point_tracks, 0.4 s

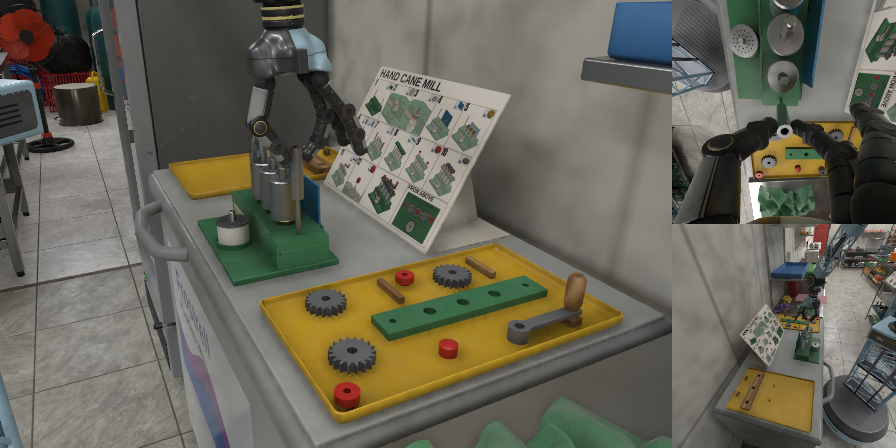R -61 -114 834, 6 91 41, 91 -22 35, 14, tips 0 -20 176, 30 95 176, 0 18 178, -30 94 176. Base. Camera 1286, 0 -92 -39
0: (287.1, 67.4, 0.785)
1: (284.2, 150.2, 0.828)
2: (305.2, 146.3, 0.840)
3: (0.000, -0.020, 0.176)
4: (0.030, 0.095, 0.176)
5: (0.000, 0.018, 0.178)
6: (-0.030, 0.094, 0.176)
base: (0.000, 0.000, 0.000)

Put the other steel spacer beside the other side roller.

0: (287.8, 103.4, 0.804)
1: (289.5, 181.5, 0.850)
2: (301.5, 178.9, 0.857)
3: (0.000, -0.008, 0.172)
4: (0.030, 0.094, 0.176)
5: (0.000, 0.002, 0.171)
